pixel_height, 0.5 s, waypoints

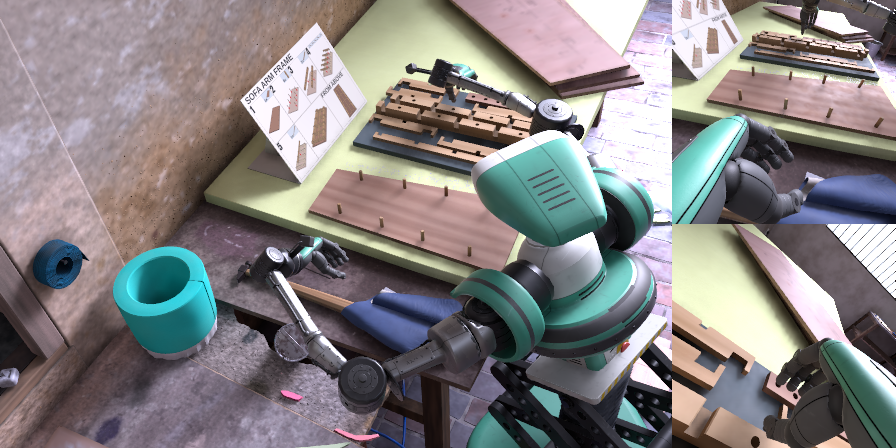R 208 1313 1796, 12 97 20, 47 -23 85, 36, tips 15 21 125, 21 72 125, 4 73 125, -12 73 121, -27 75 109. L -142 1273 1105, 66 75 -4, -4 -1 -100, 31, tips 15 -24 124, 22 -70 126, 4 -70 125, -13 -71 121, -27 -72 109. Base. Camera 1445, -9 71 70, 99 12 0

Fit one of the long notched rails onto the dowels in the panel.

R454099110500500500501t500500500i500500500m500500500r500500500l500500500 L340266172500500500501t500500500m500500500r500499500l500500500
